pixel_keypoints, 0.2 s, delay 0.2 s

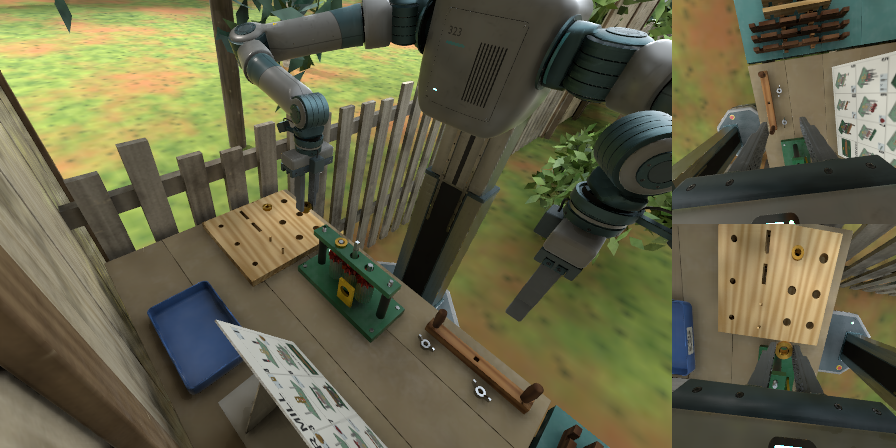R -82 -56 855, -9 75 66, 73 -40 55, 30. L 303 120 494, -8 75 66, -73 40 -55, 58. Base. Camera 683, 9 -75 -66

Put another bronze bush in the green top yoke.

R498420395491483414496478396 L731532500677630500697592500 B500500500
